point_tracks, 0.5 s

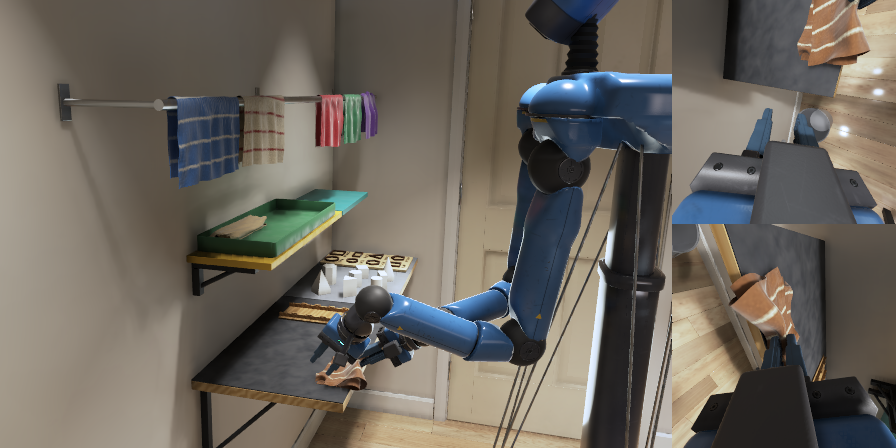R 67 340 1515, -83 45 33, -49 -87 -4, 11. L -26 305 1325, -45 65 61, 78 62 -8, 33. Base. Camera 1468, 2 -98 -22
0: (402.4, 339.0, 1.475)
1: (364.4, 362.6, 1.516)
2: (358.4, 352.2, 1.514)
10: (348.4, 331.5, 1.252)
11: (332.5, 368.8, 1.323)
12: (313.7, 353.4, 1.327)
base: (0.000, 0.000, 0.000)

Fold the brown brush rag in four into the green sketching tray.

0: (393.7, 317.3, 1.474)
1: (356.4, 341.9, 1.514)
2: (352.1, 335.2, 1.514)
10: (348.5, 331.5, 1.252)
11: (332.5, 368.7, 1.323)
12: (313.8, 353.3, 1.327)
